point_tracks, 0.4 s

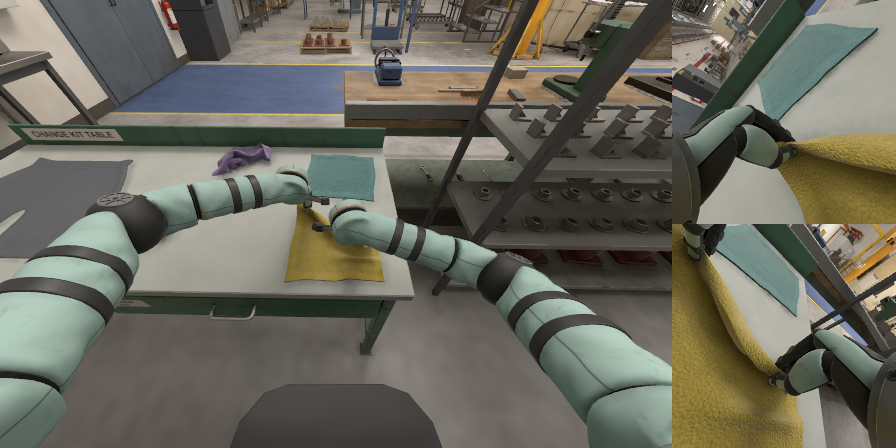R 57 42 634, 0 66 75, 42 -68 60, 3, tips 14 28 105, 18 44 106, 4 44 106. L -89 -47 707, 0 65 76, 0 76 -65, 0, tips 14 -35 103, 19 -46 105, 6 -45 104. Base. Head 0 42. Camera 751, 0 -65 -76
0: (358.6, 207.9, 0.544)
1: (353.7, 240.9, 0.627)
2: (356.8, 235.0, 0.641)
3: (0.014, 0.028, 0.105)
4: (0.018, 0.044, 0.106)
5: (0.004, 0.044, 0.106)
10: (302.5, 177.4, 0.617)
11: (306.4, 210.4, 0.701)
12: (306.9, 205.8, 0.714)
13: (0.014, -0.035, 0.103)
14: (0.019, -0.046, 0.105)
15: (0.006, -0.045, 0.104)
base: (0.000, 0.000, 0.000)
head: (0.001, 0.731)

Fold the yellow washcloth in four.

0: (359.7, 202.7, 0.536)
1: (354.8, 236.3, 0.621)
2: (357.4, 231.2, 0.633)
3: (0.018, 0.067, 0.082)
4: (0.015, 0.017, 0.090)
5: (0.004, 0.029, 0.097)
10: (302.6, 177.5, 0.617)
11: (306.5, 210.5, 0.701)
12: (307.0, 205.9, 0.714)
13: (0.018, -0.068, 0.082)
14: (0.015, -0.022, 0.091)
15: (0.005, -0.034, 0.098)
head: (-0.002, 0.731)
